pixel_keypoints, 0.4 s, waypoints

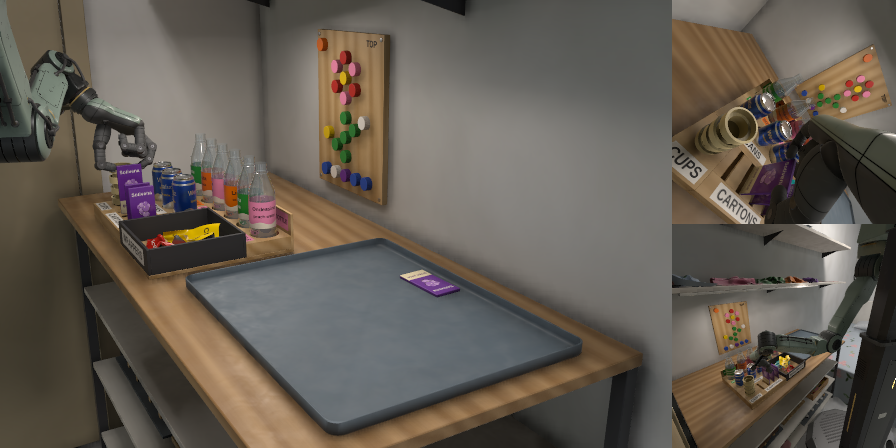R -463 -119 1623, 20 98 -3, 87 -16 47, 29, tips 21 23 130, 22 89 132, 8 53 82, -13 50 73. Base. Camera 523, 0 -95 -31

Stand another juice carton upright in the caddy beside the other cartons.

R286343499286423502305420500t500502500i500499500m500500500r500500500 B500500500
